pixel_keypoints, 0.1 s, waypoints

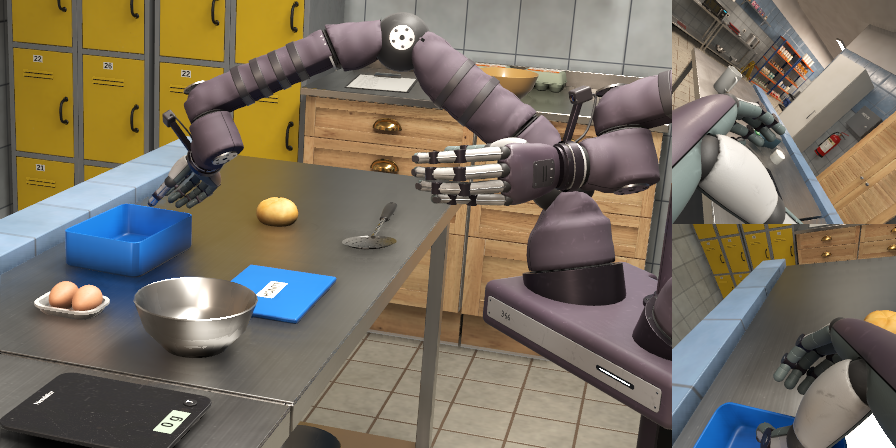R -326 -52 2101, -69 59 43, 35 -25 90, 46, tips 15 12 139, 21 73 140, 4 73 141, -12 73 136, -27 76 121. L 131 -85 1431, -93 -4 36, 36 -16 92, 114, tips 15 24 137, 21 -109 141, 4 -109 141, -13 -110 136, -28 -111 118. Camera 649, 5 -96 -28

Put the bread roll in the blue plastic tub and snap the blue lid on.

R367423505319486506335475503t500500500i500500500m500500500r500500500l500500500 L693402500614391500586408500
